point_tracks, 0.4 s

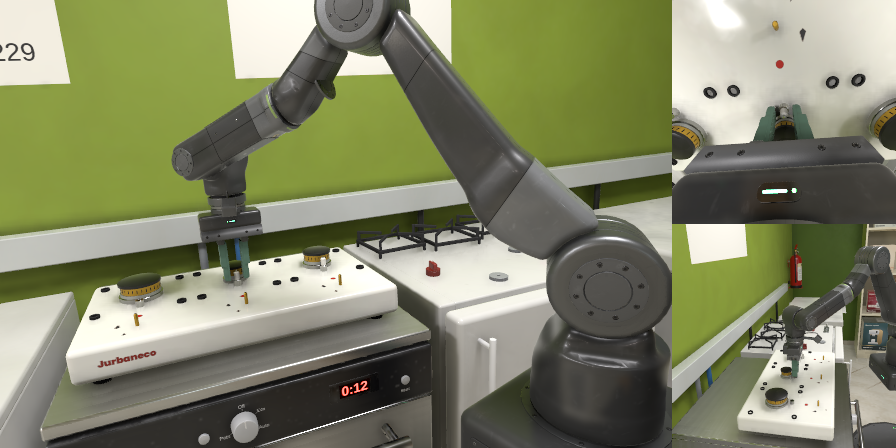R -193 94 846, 7 97 23, -93 14 -33, 24. Base. Camera 1215, -7 -97 -23
0: (227.7, 210.8, 0.819)
1: (246.8, 269.5, 0.853)
2: (223.9, 273.6, 0.839)
base: (0.000, 0.000, 0.000)

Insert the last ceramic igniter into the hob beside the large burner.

0: (238.7, 165.4, 0.807)
1: (260.0, 226.3, 0.844)
2: (231.7, 230.4, 0.826)
